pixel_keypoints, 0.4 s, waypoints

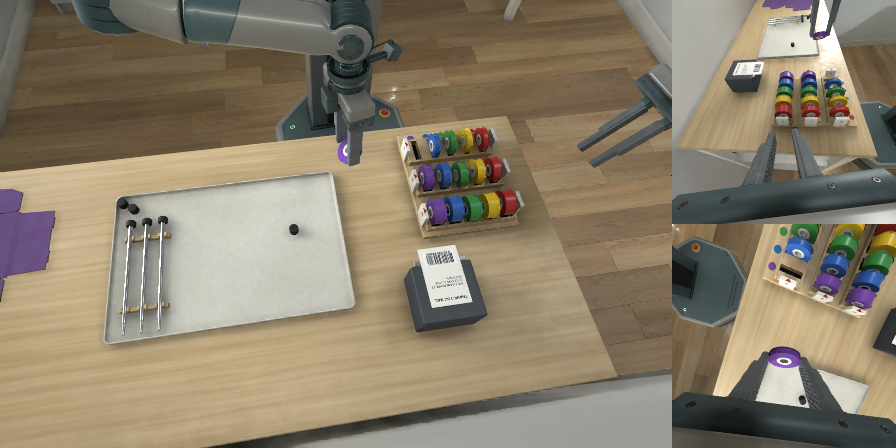R 24 -155 811, 2 50 87, 35 81 -47, 55. L 488 -136 761, -64 51 57, -32 -85 41, 28. Base. Camera 786, 2 -43 -90

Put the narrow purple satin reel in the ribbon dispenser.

R532320552554348531562383539 L821330500 B500500500
